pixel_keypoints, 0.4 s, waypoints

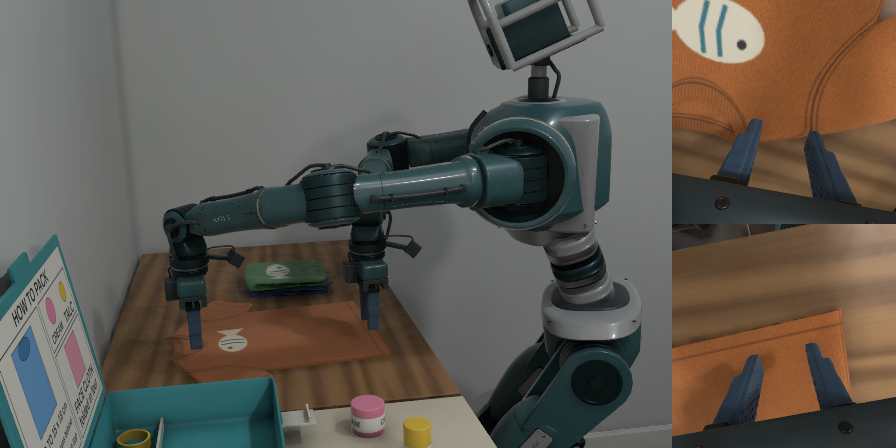R 63 176 1451, 4 97 25, 21 24 -95, 40. L -250 201 1381, 4 97 24, 22 23 -95, 40. Base. Camera 579, -3 -97 -24

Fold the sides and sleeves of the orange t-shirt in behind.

R530553500528636499536653499 L353575501358680501358661501 B500500500
